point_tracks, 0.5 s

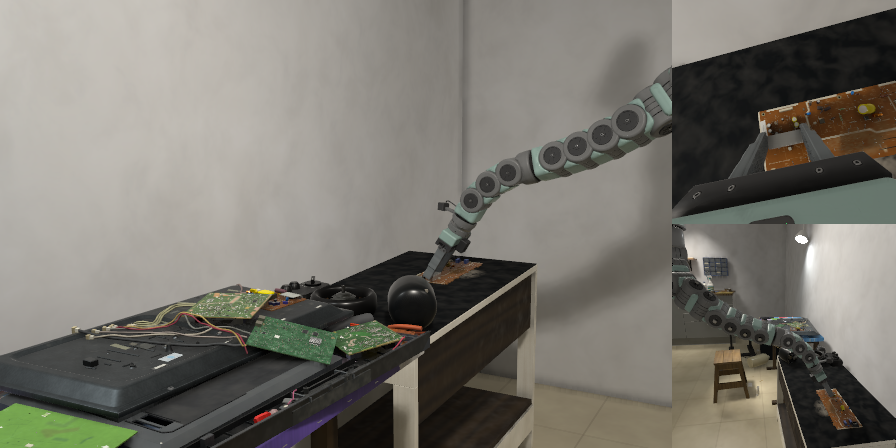R 277 136 2224, -42 81 41, 52 -15 84, 54. Base. Camera 1173, -2 -98 -18
0: (452.6, 236.9, 2.175)
1: (426.8, 273.5, 2.193)
2: (437.7, 268.1, 2.255)
base: (0.000, 0.000, 0.000)

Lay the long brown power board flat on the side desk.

0: (452.8, 237.3, 2.175)
1: (423.6, 275.7, 2.174)
2: (441.3, 266.9, 2.274)
